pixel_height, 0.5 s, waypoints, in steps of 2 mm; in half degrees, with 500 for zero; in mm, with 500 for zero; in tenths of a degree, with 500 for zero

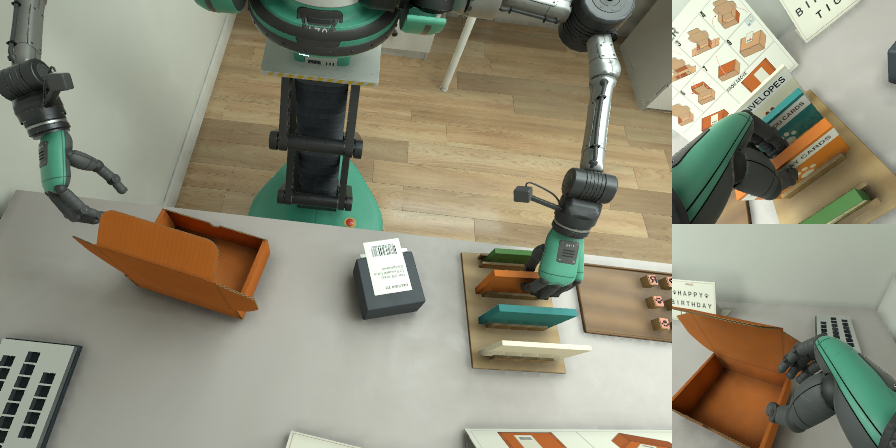R -359 637 355, 60 78 -15, -24 -1 -97, 40, tips 15 20 124, 21 75 125, 4 74 125, -13 74 122, -27 77 109. L 424 746 262, -1 100 1, 14 -1 99, 9, tips 15 -32 124, 20 -57 125, 4 -56 125, -12 -54 122, -28 -53 109. Base. Camera 1689, 5 89 45, 100 -6 0

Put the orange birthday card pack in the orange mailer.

R110200526500500500499t500499500i500500500m500500500r500500500l500500500 L544263515499500500491t501485496i500508497m500505498r500503499l500499500 B500500500
